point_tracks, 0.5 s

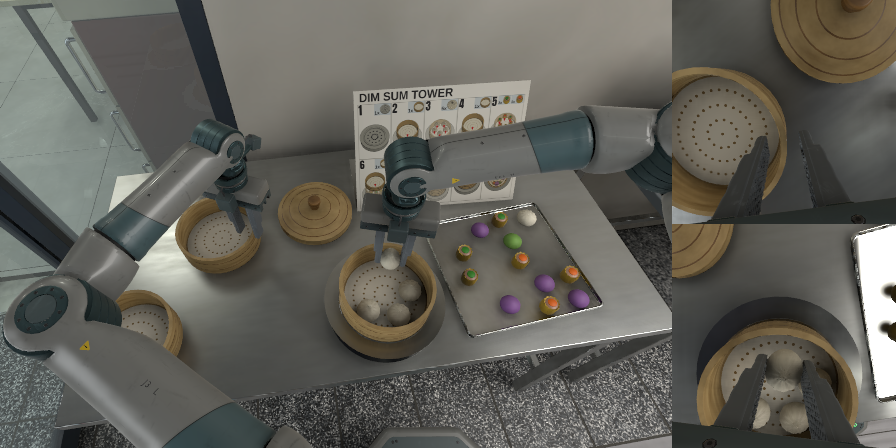R 111 67 762, 1 58 82, 99 13 -11, 38. L -197 11 855, 1 57 82, 95 25 -19, 34. Base. Camera 802, -1 -57 -82
0: (397.0, 221.6, 0.664)
1: (375.3, 253.9, 0.765)
2: (404.1, 258.1, 0.758)
10: (236.1, 194.6, 0.756)
11: (259.2, 231.0, 0.850)
12: (237.5, 225.1, 0.860)
base: (0.000, 0.000, 0.000)

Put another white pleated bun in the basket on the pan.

0: (393.6, 238.7, 0.707)
1: (370.0, 266.4, 0.809)
2: (404.3, 271.5, 0.802)
10: (236.2, 194.6, 0.757)
11: (259.3, 231.0, 0.850)
12: (237.6, 225.0, 0.860)
